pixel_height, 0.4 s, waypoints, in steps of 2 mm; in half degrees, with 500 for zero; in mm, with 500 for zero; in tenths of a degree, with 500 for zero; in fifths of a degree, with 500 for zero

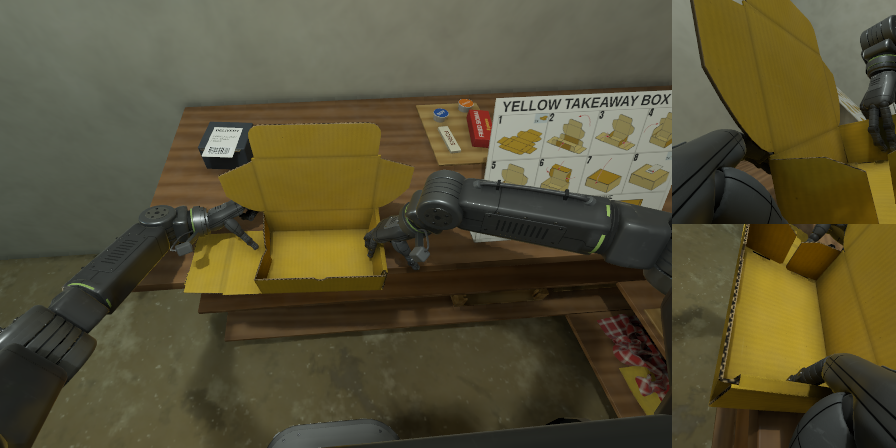R 113 557 328, 22 97 -14, -82 26 51, 81, tips 12 -11 103, 19 86 105, 5 91 104, -8 33 55, -18 33 50. L -157 562 411, 76 64 -6, -54 59 -60, 81, tips 20 7 104, 20 -89 104, 5 -90 106, -8 -33 56, -17 -32 51. Base. Head -5 53. Camera 1420, 0 80 60, 100 0 0

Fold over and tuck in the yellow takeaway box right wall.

R389264420502500502491t500501500i501503499m497477501r500501501l501500500 L265229425503500499499t474512491i501497498m500499500r500500500l500500500 B499500500
